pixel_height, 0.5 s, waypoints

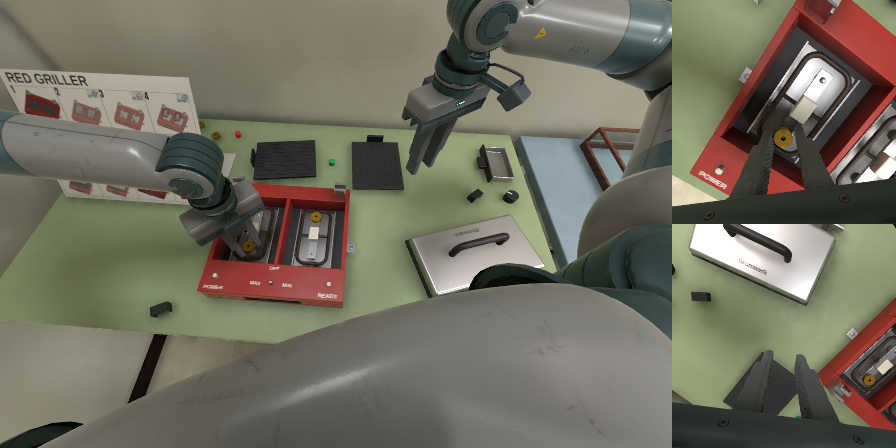R 172 400 363, 0 100 0, -87 -1 -49, 30. L -198 531 241, 0 100 0, 78 0 62, 30. Base. Camera 587, 0 87 49, 100 0 0

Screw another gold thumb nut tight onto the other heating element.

R419162188 L247244055500452499486 B500500500
